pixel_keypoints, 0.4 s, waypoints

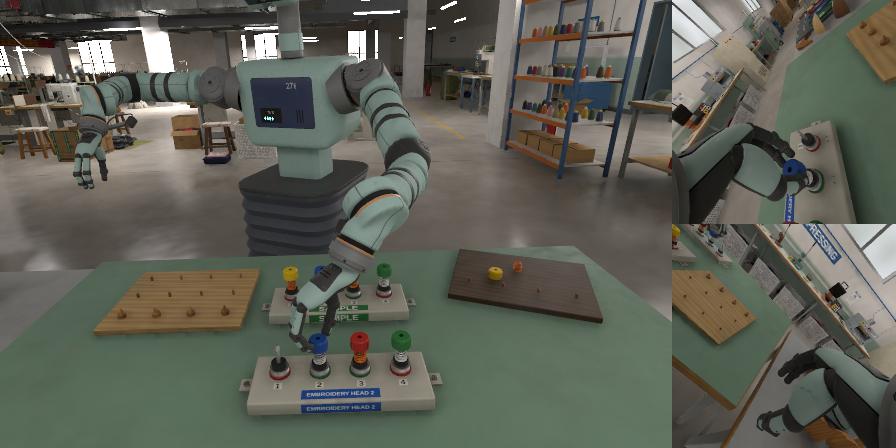R -582 -106 993, 3 93 38, -8 38 -92, 50, tips 12 8 105, 20 71 106, 5 70 106. L -26 163 588, 3 93 37, 81 -24 54, 24, tips 20 -21 104, 22 -59 106, 5 -57 105. Base. Camera 457, -3 -93 -37

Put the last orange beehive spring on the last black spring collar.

R248359500271428503251441496t500500500i500500500m500500500 L509512534525611541494635521t494509500i498491499m500490500 B500500500
